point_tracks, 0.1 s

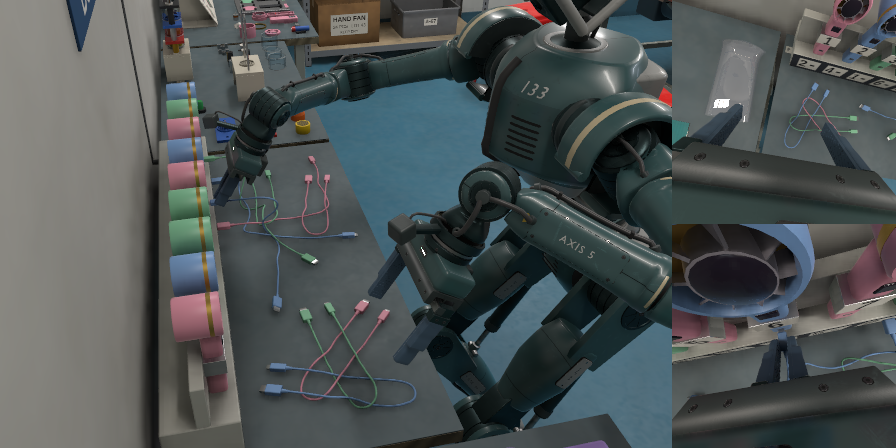R -225 -53 1281, -50 77 40, -22 -56 80, 11. L 70 121 824, -50 76 41, -21 -57 80, 110. Base. Camera 791, -1 -82 -57
0: (247.6, 146.1, 1.233)
1: (220.9, 200.1, 1.269)
2: (219.6, 191.8, 1.294)
10: (444.6, 248.1, 0.775)
11: (376.7, 285.8, 0.876)
12: (405.6, 356.4, 0.772)
base: (0.000, 0.000, 0.000)

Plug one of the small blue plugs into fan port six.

0: (241.4, 146.9, 1.232)
1: (214.2, 199.3, 1.271)
2: (213.5, 193.9, 1.288)
10: (444.2, 248.4, 0.775)
11: (376.4, 286.1, 0.876)
12: (405.3, 356.7, 0.772)
